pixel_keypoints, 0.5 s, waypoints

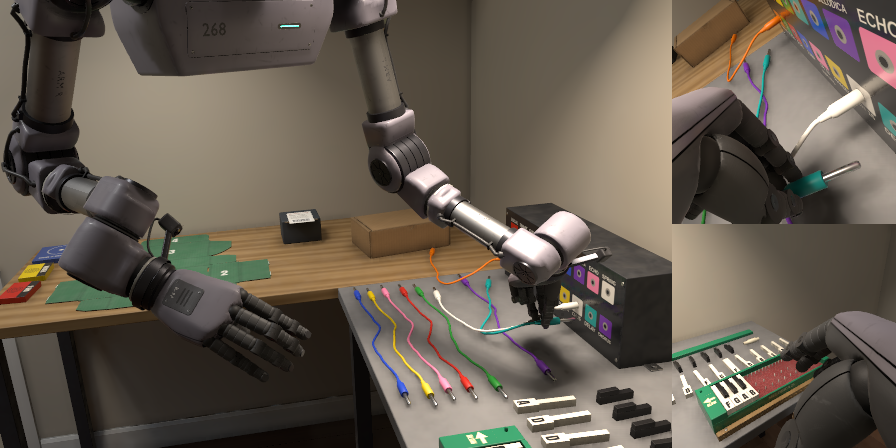R -84 137 748, 62 59 52, 66 -3 -75, 96, tips 15 -12 123, 26 105 124, 5 106 125, -16 106 122, -40 102 103. L 392 176 1147, 15 94 31, 16 28 -95, 5, tips 11 -33 125, 21 -54 126, 5 -53 125, -12 -43 56, -28 -40 51. Base. Camera 596, -6 -95 -29

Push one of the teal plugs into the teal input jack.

R359587501406657500460672500t500500500i500500500m500500500r500500500 L714547503717637506710631501t508459480i498522489m500516490r500500500l500501501 B500500500
